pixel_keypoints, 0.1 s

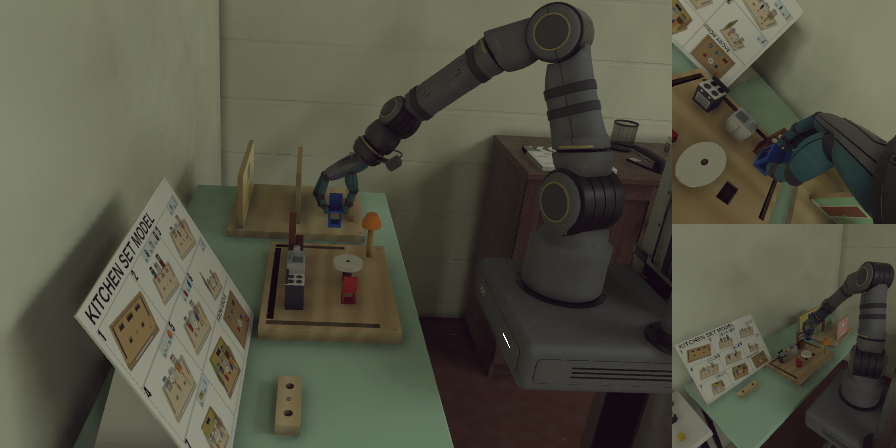R 0 -32 1246, -8 90 43, -100 -8 -3, 22, tips 13 23 104, 18 57 105, 4 58 105. Base. Camera 621, 6 -91 -41

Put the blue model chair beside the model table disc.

R515414520516499518503497519t501510497i500493498m500498499 B500500500
